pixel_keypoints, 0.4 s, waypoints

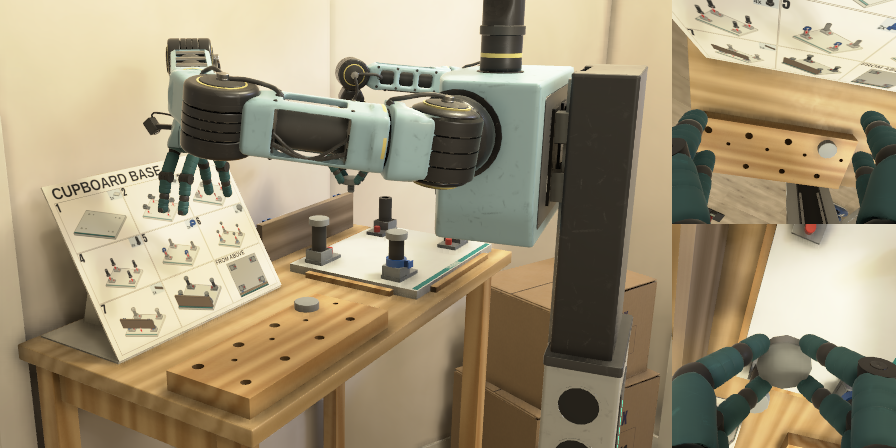R 32 -103 1710, -1 96 27, 97 7 -23, 21, tips 19 -18 130, 19 19 131, -19 18 130, -19 -18 131. L -228 -44 1287, 0 96 27, 40 -25 88, 112, tips 19 66 131, 19 -66 131, -19 -66 131, -19 66 131. Base. Camera 512, 0 -96 -27

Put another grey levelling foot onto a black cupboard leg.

R528337528523418521533417533t499509497i502481492m502484494r502519492 L357349500382446500337472500 B500500500
